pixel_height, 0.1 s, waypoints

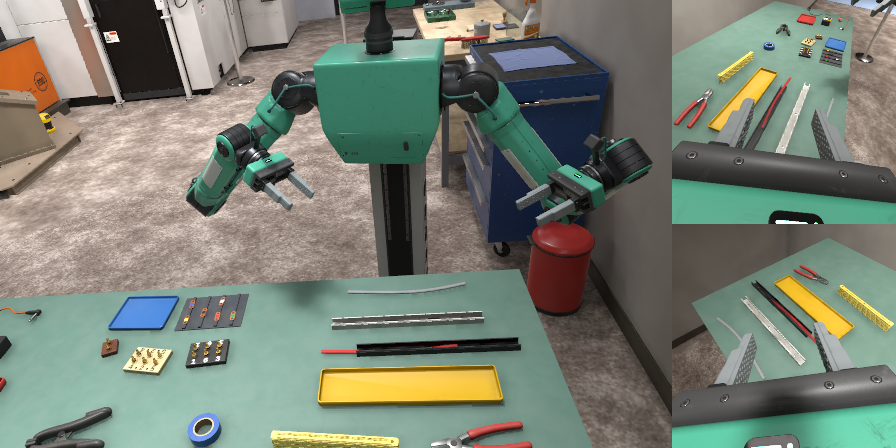R -147 531 949, 67 47 -57, -59 -13 -80, 64. L 331 555 839, -92 32 -23, -22 6 97, 64. Camera 833, -6 54 84, 99 12 0

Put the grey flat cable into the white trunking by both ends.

R311212257504493505489 L513224232501502494490
